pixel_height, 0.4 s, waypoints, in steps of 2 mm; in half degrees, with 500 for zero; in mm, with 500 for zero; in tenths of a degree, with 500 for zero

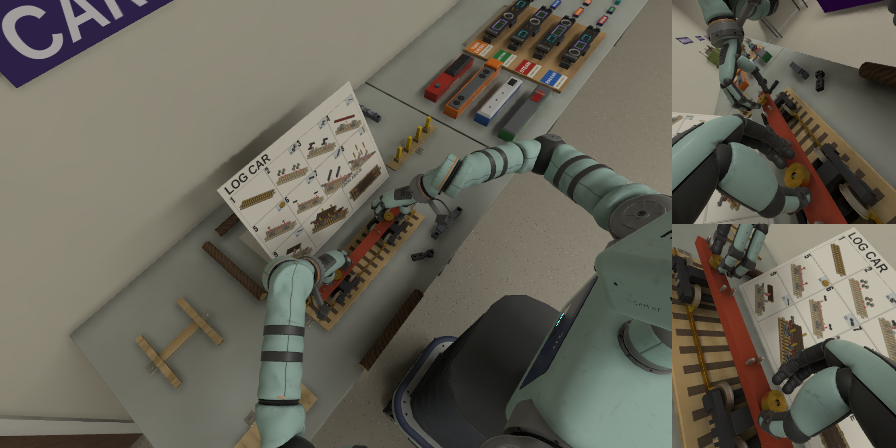R 99 771 456, -8 100 2, -99 -9 15, 27, tips 12 20 104, 20 59 105, 4 60 104. L -31 772 307, 5 100 6, -64 8 -77, 31, tips 13 -18 104, 20 -62 105, 6 -61 105. Base. Camera 1711, -4 87 49, 100 4 0

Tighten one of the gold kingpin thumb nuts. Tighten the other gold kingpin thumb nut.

R388215470500396500504t500498501i500502500m501501501 L335273469501400499502t500501500i500500500m500499500 B500500500
